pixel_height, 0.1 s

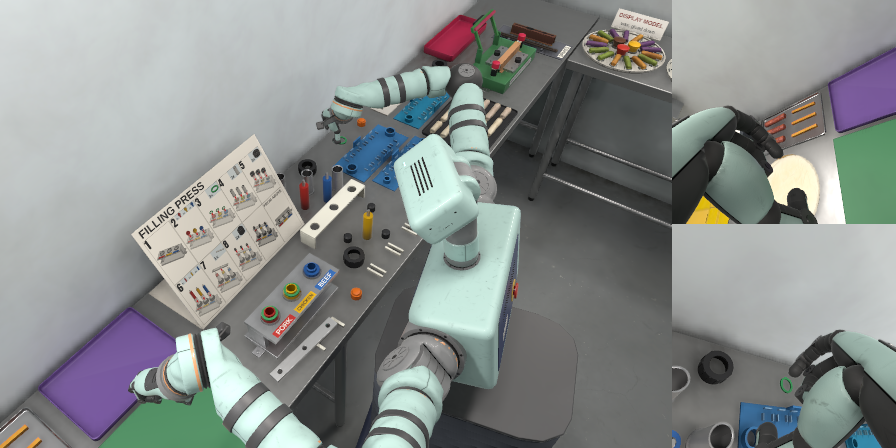R -16 977 1203, 0 100 0, -35 0 93, 31, tips 13 9 91, 13 69 91, 5 37 63. L -276 846 377, 0 100 0, 99 0 -10, 21, tips 14 -16 90, 14 -62 92, 5 -37 63. Base. Camera 1181, 0 75 67, 100 0 0

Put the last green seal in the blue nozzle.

R332134173501511501501t500500500i500500500m500500501 L164399334500500500499t500500501m500500500 B500500500
